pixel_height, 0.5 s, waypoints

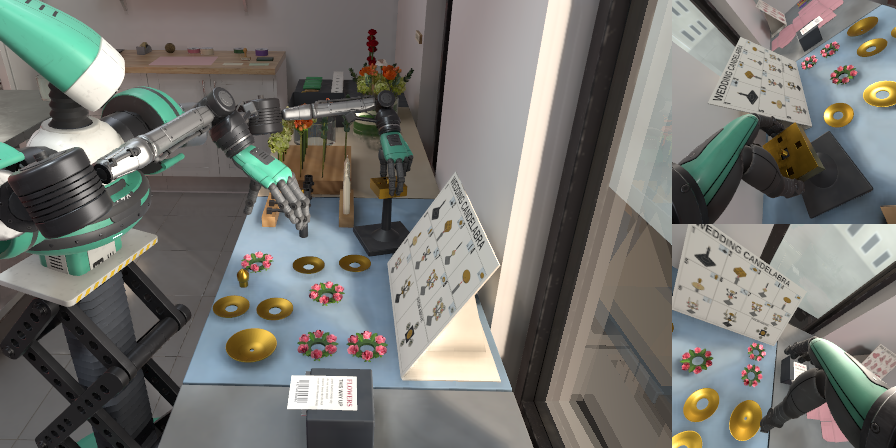R -111 449 900, 0 100 0, 94 0 -34, 96, tips 15 -12 123, 21 106 124, 4 106 125, -13 107 122, -28 104 102. L 147 570 1320, 1 100 -2, -25 2 97, 72, tips 16 -3 125, 24 -90 125, 6 -90 125, -10 -43 56, -22 -42 51. Base. Camera 743, 0 46 89, 100 -1 0

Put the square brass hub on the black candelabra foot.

R275213294 L388185169500500500486t499493500i500504500m500503500r500500500l500500500 B500500500
